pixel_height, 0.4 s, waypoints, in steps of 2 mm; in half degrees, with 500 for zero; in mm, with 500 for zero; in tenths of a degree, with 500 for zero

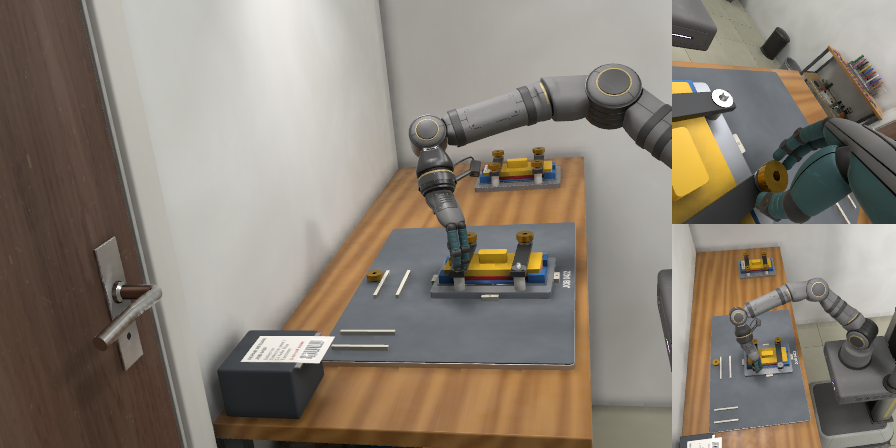R 135 501 1253, -1 100 0, 6 0 -100, 34, tips 12 16 104, 20 63 106, 6 63 105. Base. Camera 1338, -4 31 95, 99 14 0

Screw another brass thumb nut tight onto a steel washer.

R456258418501451499499t500500500i500500500m500500500 B500500500
